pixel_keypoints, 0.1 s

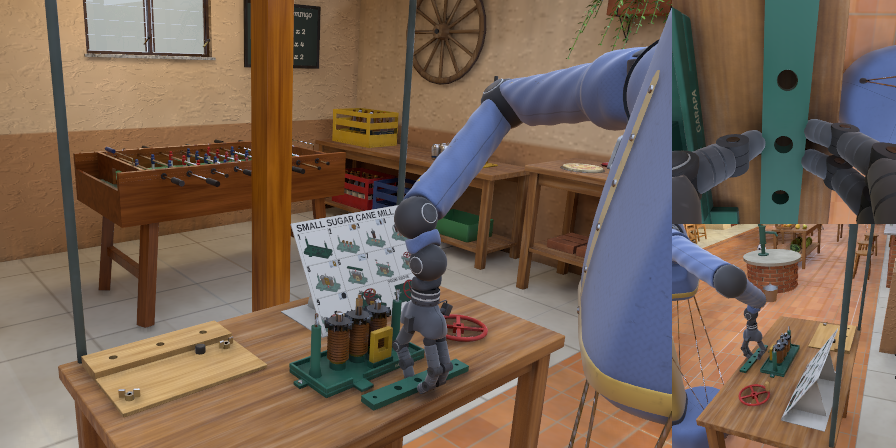R 179 331 1296, -4 96 27, 59 24 -77, 34, tips 0 -29 175, 15 27 177, -15 27 177. Base. Camera 685, 3 -96 -27

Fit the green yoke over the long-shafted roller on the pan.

R582624497571694493584705502t500529488i500477492m500477492 B500500500
